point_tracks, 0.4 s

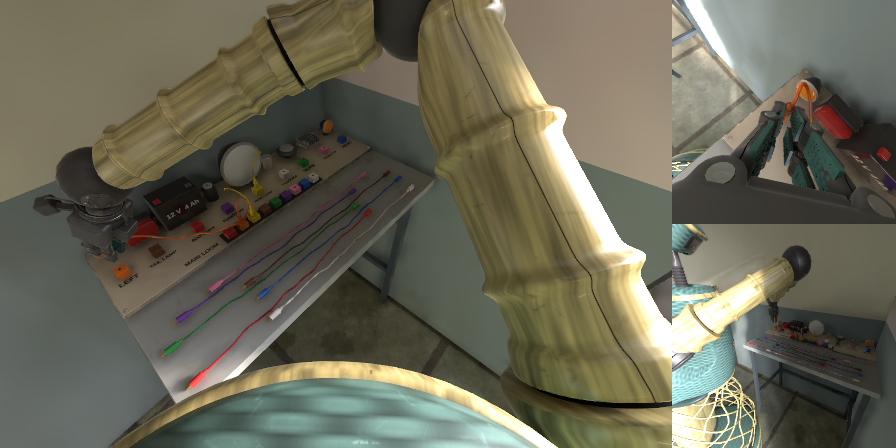R -464 47 564, -52 49 70, 17 -74 65, 11. Base. Camera 566, 0 -68 -74
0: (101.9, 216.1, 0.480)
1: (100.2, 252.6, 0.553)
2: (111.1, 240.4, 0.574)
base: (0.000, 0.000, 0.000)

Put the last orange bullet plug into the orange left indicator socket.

0: (111.1, 224.6, 0.496)
1: (106.6, 255.8, 0.570)
2: (113.9, 248.1, 0.584)
